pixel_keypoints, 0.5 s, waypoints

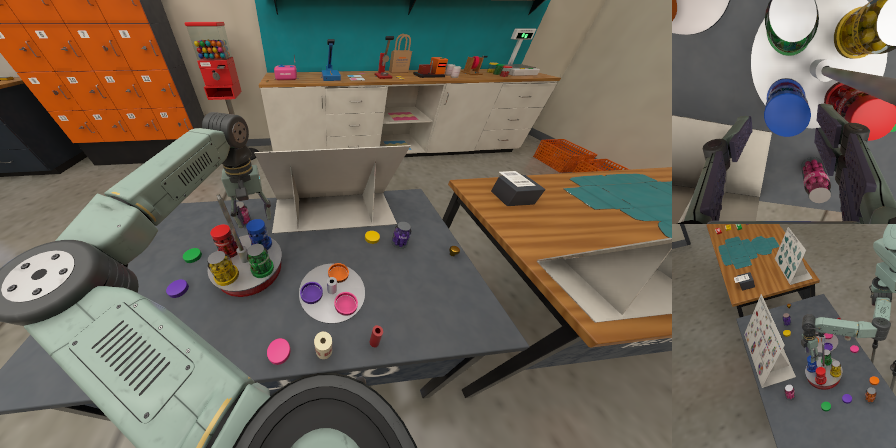R -238 -22 652, 0 74 68, -96 20 -21, 66. Base. Camera 1354, 0 -74 -68

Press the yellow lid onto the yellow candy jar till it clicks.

R450430533472477530441487528 B500500500
